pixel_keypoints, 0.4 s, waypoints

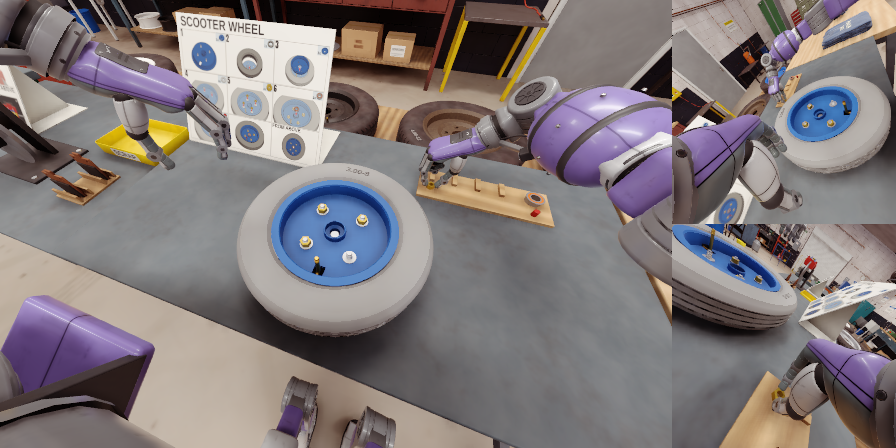R 234 -103 550, -4 57 82, -97 -23 12, 5, tips 15 31 125, 16 59 126, 7 44 73, -10 41 64. L -213 -103 337, 0 58 81, -93 29 -21, 60, tips 15 -9 124, 21 -85 125, 4 -84 125, -12 -85 122. Base. Head 19 55. Camera 412, 0 -58 -81

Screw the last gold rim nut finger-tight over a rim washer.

R620363475599431480591428479t501514496i501489496m500500496r500500496 L301258501328406499387386502t500500500i500500500m500500500r500501500 B500500500
